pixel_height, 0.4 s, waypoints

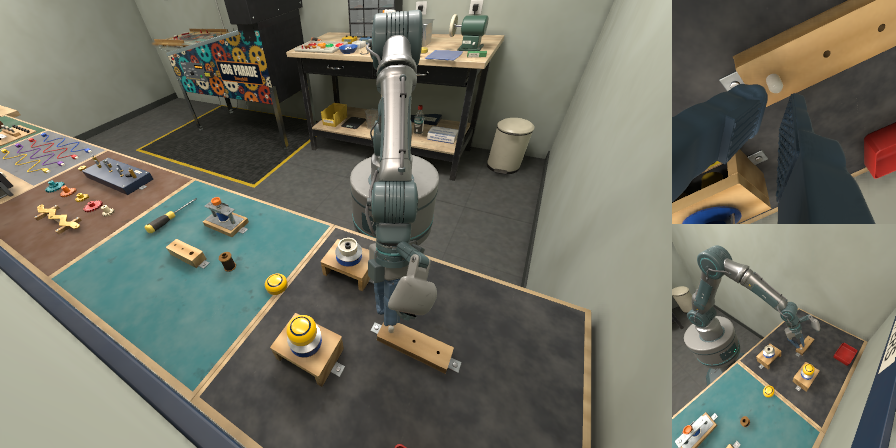R 58 579 331, -5 92 -38, 36 -34 -87, 14. Camera 651, -7 68 73, 100 10 0

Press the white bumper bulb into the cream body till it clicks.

R388329039
